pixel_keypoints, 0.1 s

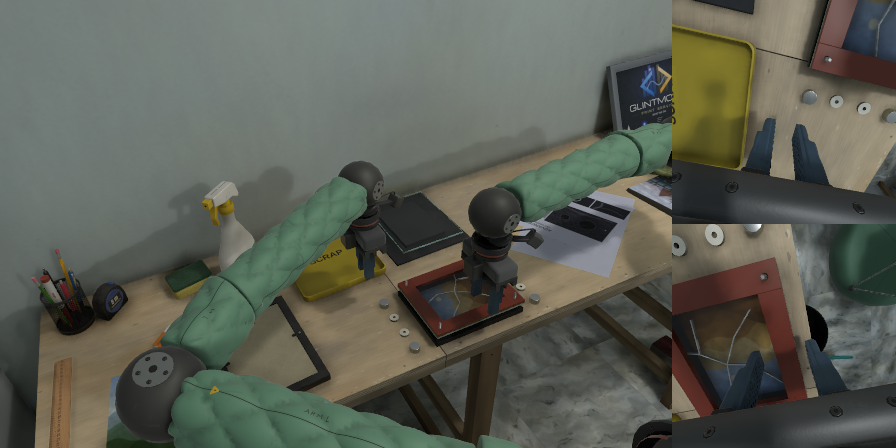R 292 147 1055, 8 80 60, 38 53 -76, 46. L 63 92 1123, 9 80 60, 39 53 -76, 20. Camera 844, -9 -80 -60

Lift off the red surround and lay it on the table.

R652543503637597503657629503 L526496500533573500525556500
